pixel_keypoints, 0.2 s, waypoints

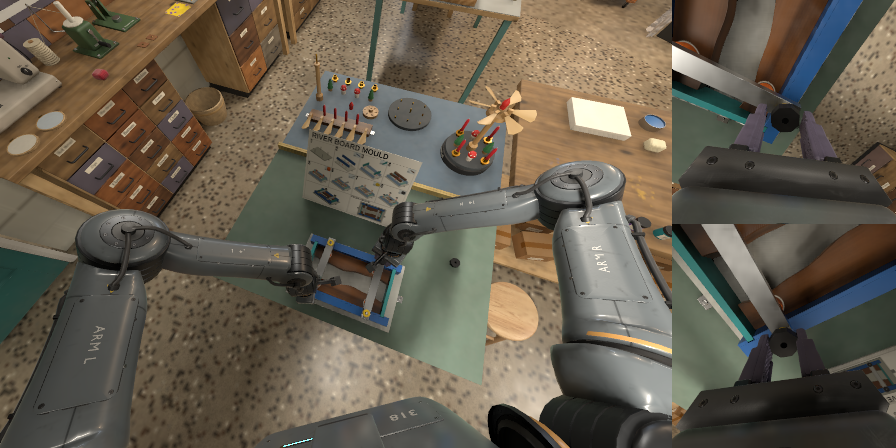R 168 125 799, 0 39 92, -79 -56 24, 34. L -86 224 756, 0 39 92, -6 92 -39, 46. Base. Head -12 67. Camera 1706, 0 -39 -92

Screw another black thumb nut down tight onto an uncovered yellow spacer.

R553536501548554505543548496 L469590494473613494475582495
